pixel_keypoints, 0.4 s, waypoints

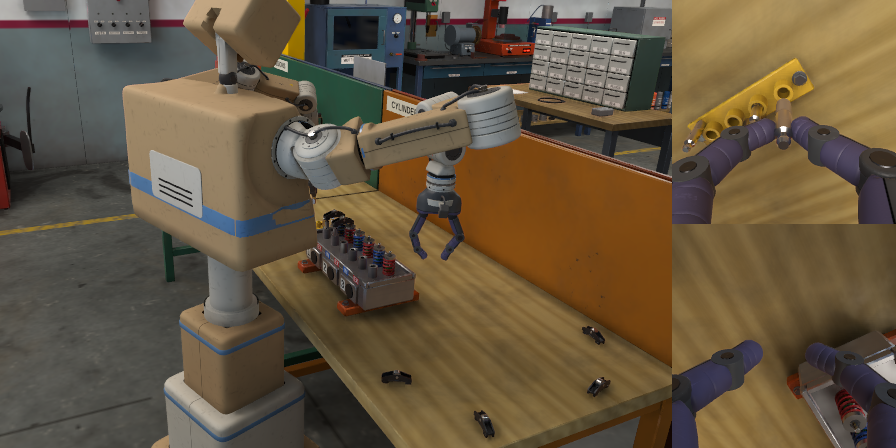R 212 63 1344, -3 93 37, -100 -6 7, 28, tips 0 -22 146, 0 22 146. L -69 -102 1948, 8 93 36, 7 -36 93, 7, tips 0 12 146, 0 -12 146. Base. Camera 750, 3 -93 -37

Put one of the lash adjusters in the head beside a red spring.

R601464500607543500588541500t500499500i500500500 L474389498478444496477447500t500492497i500513495 B500500500
